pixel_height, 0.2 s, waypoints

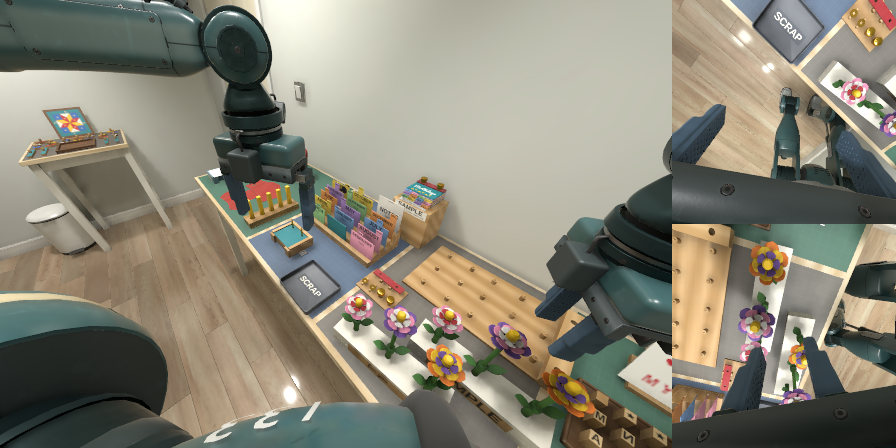R 256 256 129, 0 100 0, -35 0 -94, 38. L -99 210 294, 0 100 0, 94 0 -34, 110. Base. Camera 551, 0 62 79, 100 0 0

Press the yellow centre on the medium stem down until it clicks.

R584322311499500500540 L273213340 B500500500
